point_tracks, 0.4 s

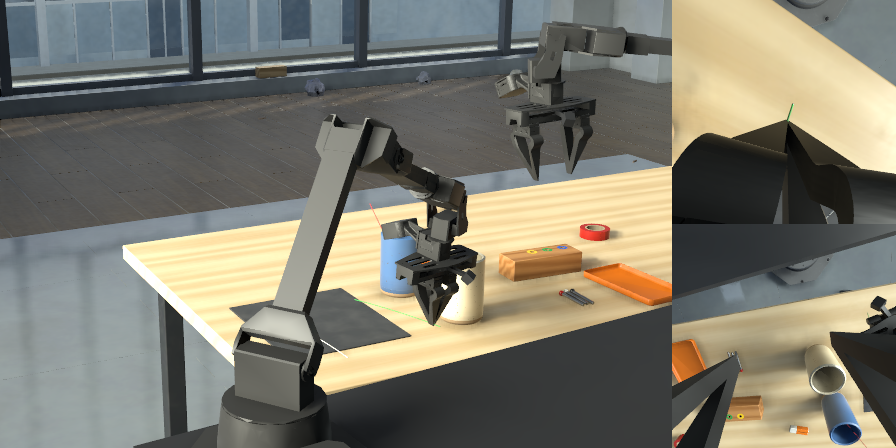R 332 -85 1725, 4 96 27, -85 18 -49, 66. L 150 147 1771, -10 93 35, -74 17 -65, 0. Camera 715, 0 -96 -29
0: (551.1, 90.6, 1.692)
1: (571.3, 163.8, 1.746)
2: (528.9, 172.3, 1.704)
10: (439.5, 246.1, 1.729)
11: (425.4, 317.7, 1.764)
12: (434.0, 314.9, 1.777)

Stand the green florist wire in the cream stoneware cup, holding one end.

0: (551.1, 90.5, 1.692)
1: (571.3, 163.7, 1.746)
2: (528.9, 172.3, 1.704)
10: (434.1, 223.6, 1.723)
11: (432.1, 296.7, 1.759)
12: (439.9, 292.4, 1.773)
